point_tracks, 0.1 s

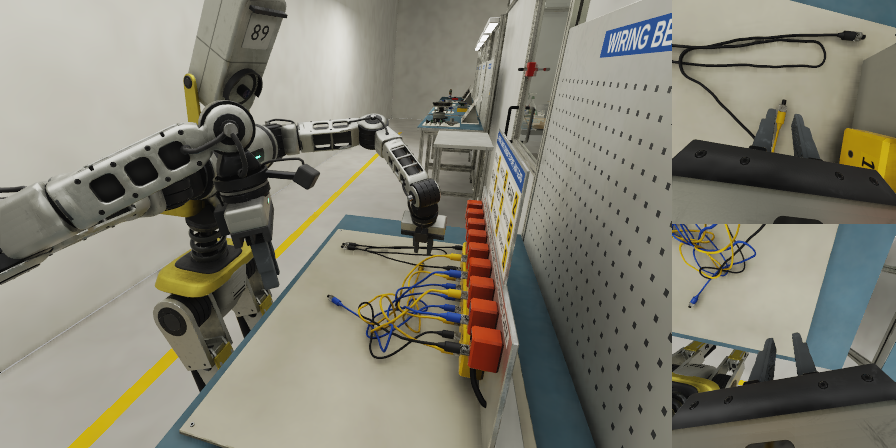R -93 71 531, 19 90 39, 13 37 -92, 24. L 244 69 1045, 15 69 71, 94 14 -32, 24. Base. Camera 530, 0 -92 -38
0: (246.0, 194.3, 0.484)
1: (270.1, 265.3, 0.551)
2: (269.1, 280.6, 0.510)
10: (422.9, 218.0, 0.960)
11: (429.8, 249.0, 1.038)
12: (414.1, 246.5, 1.052)
base: (0.000, 0.000, 0.000)

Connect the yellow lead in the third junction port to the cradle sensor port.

0: (246.1, 194.3, 0.484)
1: (270.2, 265.3, 0.551)
2: (269.3, 280.7, 0.510)
10: (421.4, 231.4, 0.974)
11: (428.4, 261.0, 1.053)
12: (412.9, 258.5, 1.067)
